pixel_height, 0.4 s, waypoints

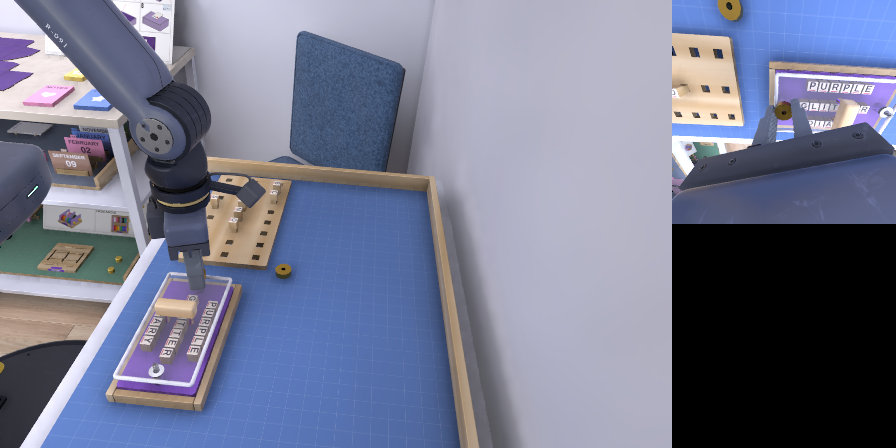R -168 454 481, 0 100 0, 27 0 -96, 22. Base. Camera 518, 3 60 80, 100 -5 0

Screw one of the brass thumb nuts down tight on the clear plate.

R195272064500500500515 B500500500
